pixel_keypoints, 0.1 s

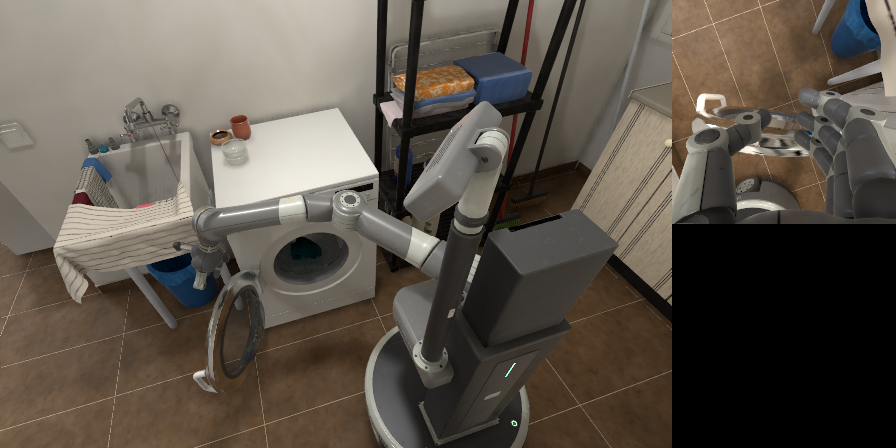R -436 177 1203, -31 65 69, 9 -71 70, 30, tips 0 -28 176, 30 26 178, 0 26 178, -30 25 178. Camera 1677, -6 -70 -71

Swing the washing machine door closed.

R362564496355606493361583498t500500500i500499500m500501499r500499500
